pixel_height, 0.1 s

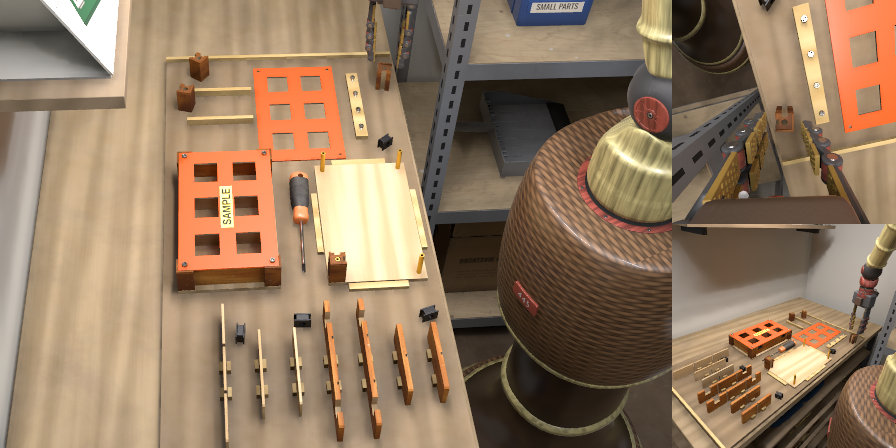R 156 1111 1396, 1 100 -1, -100 1 10, 42. Base. Camera 1208, 4 75 66, 100 -5 0

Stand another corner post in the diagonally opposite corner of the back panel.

R386052093501501500500 B500500500
